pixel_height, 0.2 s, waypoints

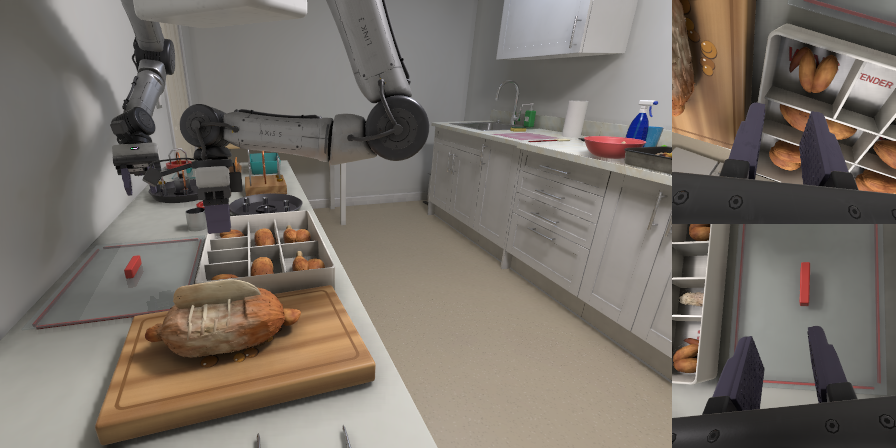R -456 226 833, 27 72 -64, -92 0 -39, 40. L -215 245 631, 6 97 -22, -26 23 94, 33. Base. Camera 393, 0 36 93, 100 1 0

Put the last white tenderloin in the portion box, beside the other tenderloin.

R140185167 L215229160492499498500 B500500500
